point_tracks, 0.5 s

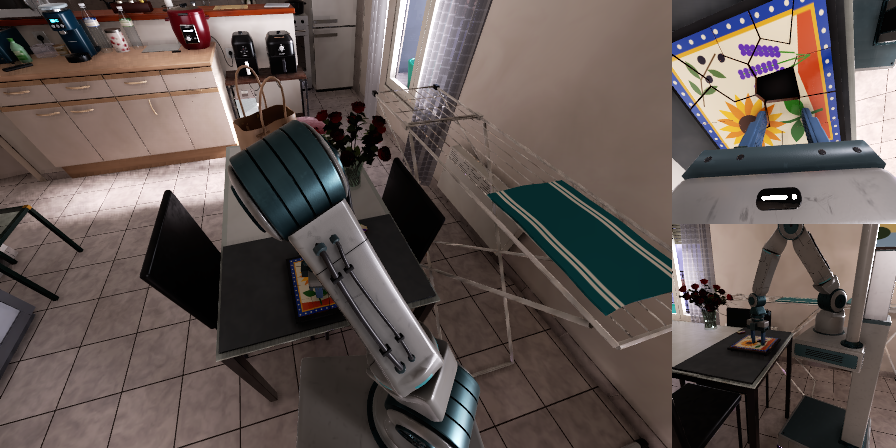R -50 187 768, 0 67 74, 5 74 -67, 50. Base. Camera 1490, 0 -68 -74
0: (316.4, 262.4, 0.679)
1: (318.5, 274.4, 0.791)
2: (318.6, 295.1, 0.744)
base: (0.000, 0.000, 0.000)

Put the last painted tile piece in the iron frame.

0: (317.1, 256.0, 0.668)
1: (318.9, 269.1, 0.780)
2: (319.7, 289.8, 0.733)
